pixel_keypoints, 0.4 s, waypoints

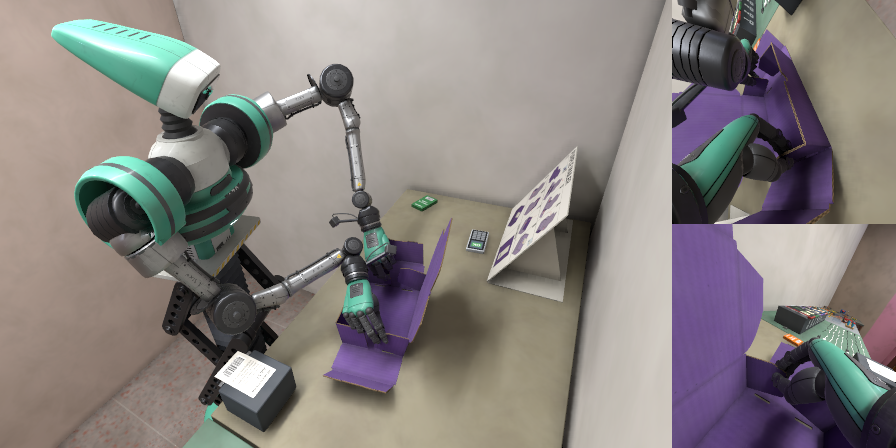R 102 266 917, 38 92 10, -24 20 -95, 0, tips 26 47 120, 29 59 127, 10 55 126, -10 43 56, -22 42 51. L 140 143 1109, 47 72 51, 11 -62 77, 0, tips 15 -39 124, 24 -50 124, 8 -54 125, -10 -43 56, -22 -41 51. Base. Camera 792, -10 -83 -55

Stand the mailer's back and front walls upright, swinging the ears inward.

R520604510540667512539675505t493518491i491479492m496487492r500500500l500500500 L530530501t505472487i498507497m497514492r500501500l501500501 B500500500
